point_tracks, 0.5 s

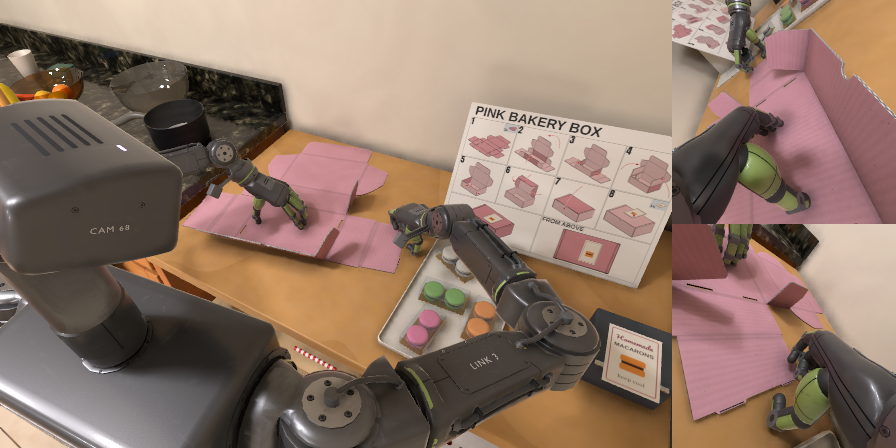R 160 37 974, -2 59 81, -43 -74 52, 29, tips 16 17 107, 16 78 107, 6 44 74, -10 40 66, -21 39 60. L -144 -5 1028, 10 71 70, -97 -8 22, 96, tips 16 9 122, 21 -106 124, 4 -107 125, -13 -107 122, -28 -104 102. Base. Camera 714, -7 -72 -69
0: (410.0, 207.9, 0.876)
1: (406.6, 246.3, 0.961)
2: (396.2, 231.0, 0.986)
3: (0.016, 0.017, 0.107)
4: (0.016, 0.078, 0.107)
5: (0.006, 0.044, 0.074)
6: (-0.010, 0.040, 0.066)
7: (-0.021, 0.039, 0.060)
10: (268.4, 184.8, 0.943)
11: (257.1, 219.4, 1.040)
12: (300.1, 223.1, 1.015)
13: (0.016, 0.009, 0.122)
14: (0.021, -0.106, 0.124)
15: (0.004, -0.107, 0.125)
16: (-0.013, -0.107, 0.122)
17: (-0.028, -0.104, 0.102)
base: (0.000, 0.000, 0.000)

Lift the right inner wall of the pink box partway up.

0: (404.2, 205.9, 0.885)
1: (400.5, 244.0, 0.970)
2: (390.0, 228.9, 0.995)
3: (0.016, 0.015, 0.107)
4: (0.015, 0.078, 0.107)
10: (270.1, 191.0, 0.954)
11: (257.3, 224.3, 1.049)
12: (299.9, 229.6, 1.026)
13: (0.011, 0.007, 0.122)
15: (0.006, -0.106, 0.126)
